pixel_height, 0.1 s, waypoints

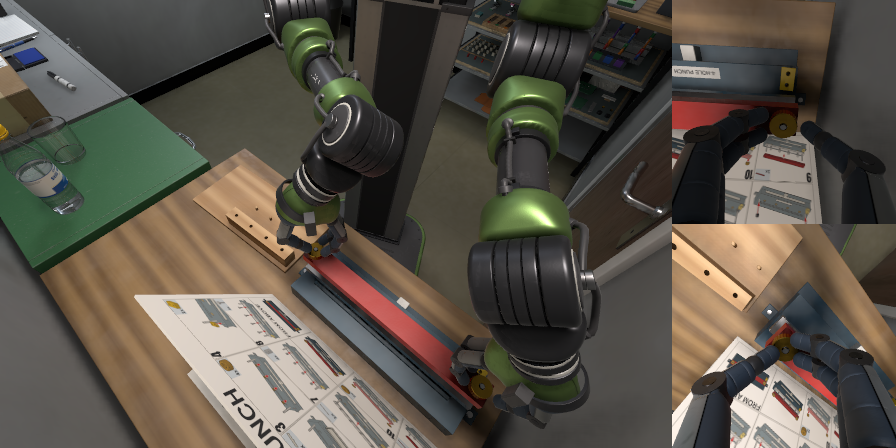R -28 474 289, 4 100 1, 99 -4 13, 12, tips 0 -13 142, 12 15 146, -12 16 146. L 208 476 74, -2 100 2, 71 3 -71, 32, tips 0 26 146, 12 -24 147, -12 -24 146. Base. Camera 604, 1 82 58, 100 -2 0

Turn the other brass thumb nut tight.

R314246129500501500488t500527484i500475488m500475488 L485386129500466500499t500500499i500500500m500500501 B500499499
